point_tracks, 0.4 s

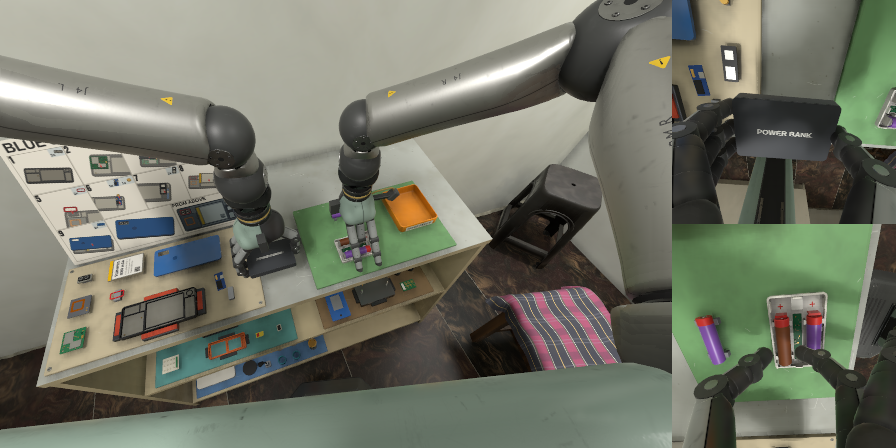R 42 19 687, 0 58 82, 32 77 -55, 22, tips 0 -21 145, 23 101 130, 0 19 147, -23 101 130. L -143 69 603, -1 59 81, 94 -26 20, 94, tips 0 57 146, 23 -55 147, 0 -55 147, -23 -55 147. Base. Camera 626, 0 -58 -81
0: (354.8, 199.2, 0.589)
1: (349.0, 224.0, 0.698)
2: (355.0, 237.6, 0.675)
3: (0.000, -0.021, 0.145)
4: (0.023, 0.101, 0.130)
5: (0.000, 0.019, 0.147)
6: (-0.023, 0.101, 0.130)
10: (256.9, 221.8, 0.507)
11: (294.3, 247.4, 0.615)
12: (242.3, 262.2, 0.592)
13: (0.000, 0.057, 0.146)
14: (0.023, -0.055, 0.147)
15: (0.000, -0.055, 0.147)
16: (-0.023, -0.055, 0.147)
base: (0.000, 0.000, 0.000)

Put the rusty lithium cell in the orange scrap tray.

0: (353.7, 204.7, 0.604)
1: (348.2, 228.1, 0.714)
2: (354.0, 241.5, 0.691)
4: (0.023, 0.103, 0.129)
6: (-0.023, 0.103, 0.129)
10: (256.9, 221.7, 0.507)
11: (291.1, 248.3, 0.613)
12: (245.8, 261.2, 0.593)
13: (0.000, 0.022, 0.143)
14: (0.023, -0.035, 0.147)
15: (0.000, -0.034, 0.147)
16: (-0.023, -0.034, 0.147)
